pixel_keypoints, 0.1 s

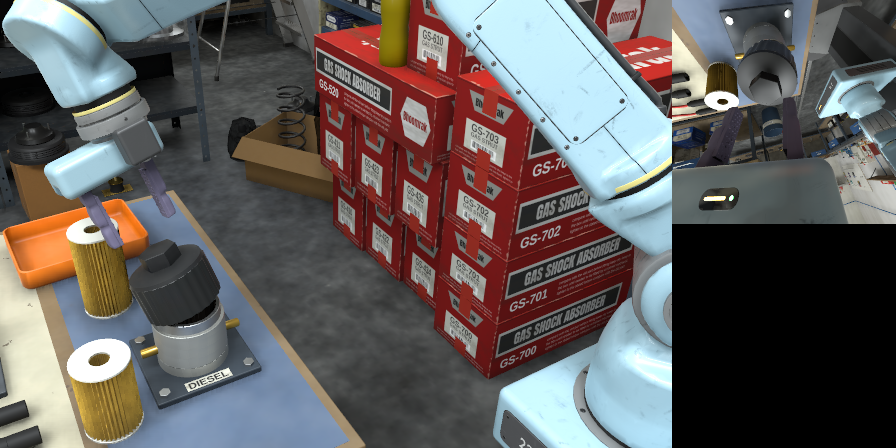R -180 -17 685, 34 85 41, 73 -51 45, 50. Base. Camera 524, 0 -85 -52

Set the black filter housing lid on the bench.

R278346513303530514361478512 B500500500
